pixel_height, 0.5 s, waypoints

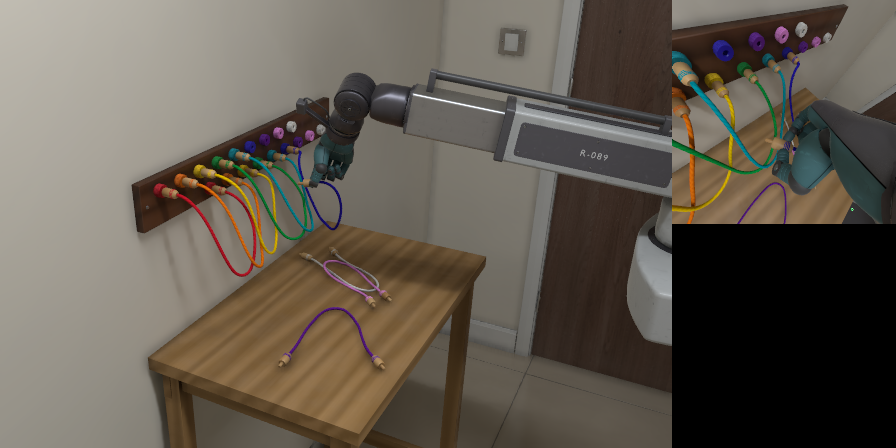R -44 522 1316, -36 91 -23, 3 25 97, 0, tips 16 36 105, 19 58 103, 7 32 70, -8 28 64, -17 31 57. Base. Camera 784, 0 42 91, 100 -1 0

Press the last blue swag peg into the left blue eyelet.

R278160305491549508500t505529476i507474476m500500500r500500499l501500502 B500500500
